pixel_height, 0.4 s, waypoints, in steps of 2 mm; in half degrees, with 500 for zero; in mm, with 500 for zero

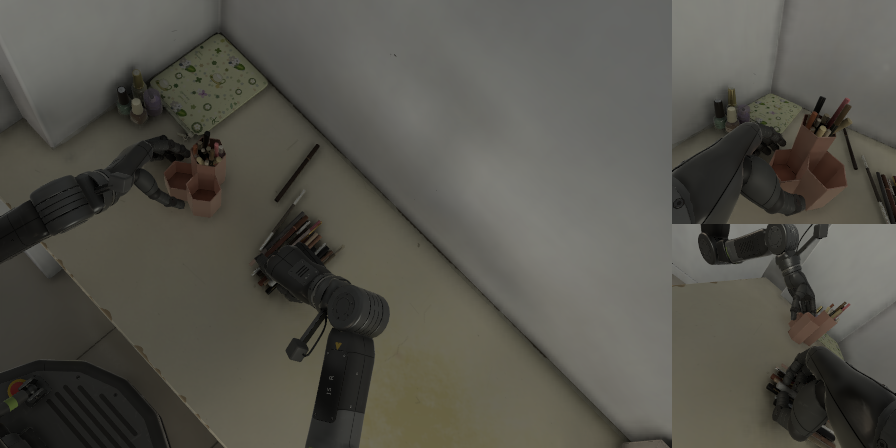R 86 1190 316, -14 98 13, -70 -19 69, 3, tips 18 34 105, 18 60 108, 6 43 74, -10 40 66, -21 40 59. L -84 1153 479, 74 67 0, 0 0 -100, 76, tips 15 -2 125, 21 -92 126, 4 -92 125, -12 -93 122, -27 -94 107. Camera 1956, 15 93 33, 99 -16 0

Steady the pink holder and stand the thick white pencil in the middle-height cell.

R274280382500500500497t500502501i500495500m500500500r500500500l500500500 L178177401500500500490t500496500i500506500m500507500r500508500l500513502
